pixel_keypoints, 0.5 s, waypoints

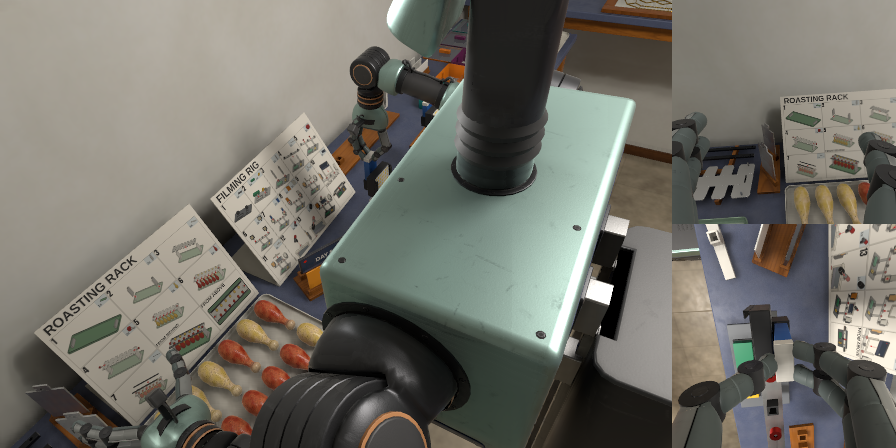R 86 -175 1197, 5 69 72, -83 -37 41, 9, tips 0 -13 144, 12 13 145, -12 13 145. L -292 243 685, -78 -20 59, 60 -53 61, 126, tips 0 75 145, 12 -74 147, -12 -74 147. Base. Camera 1000, -11 -71 -69

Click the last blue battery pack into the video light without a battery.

R529340507535402507528398505t500533481i500468481m500470482 L346808500337698500251810500 B500500500
